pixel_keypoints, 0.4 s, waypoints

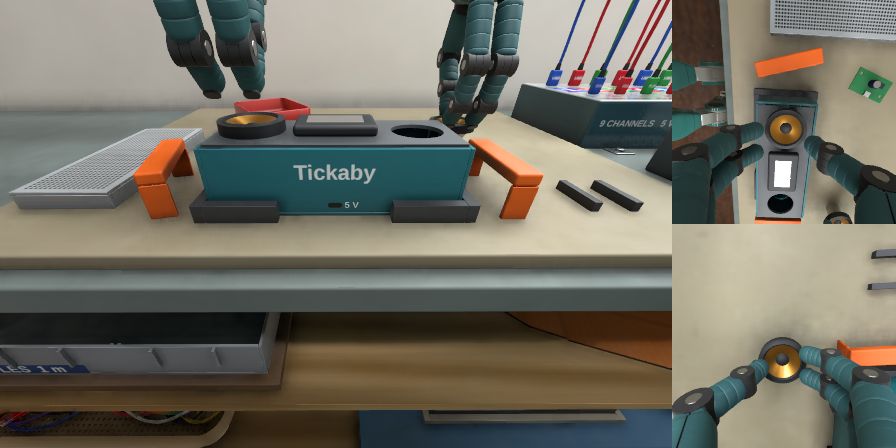R 126 -125 291, -1 83 55, 0 55 -83, 28, tips 0 -23 145, 12 22 147, -12 22 147. L -61 -104 177, 1 83 56, -1 -56 83, 37, tips 0 28 145, 12 -27 146, -12 -27 147. Base. Head 0 33. Camera 119, 0 -83 -55

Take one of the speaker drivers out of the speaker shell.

R653117505612322484623332526t500512493i500491495m500491495 L358057591421288556396309548t500500500i500499500m500501500 B500500500
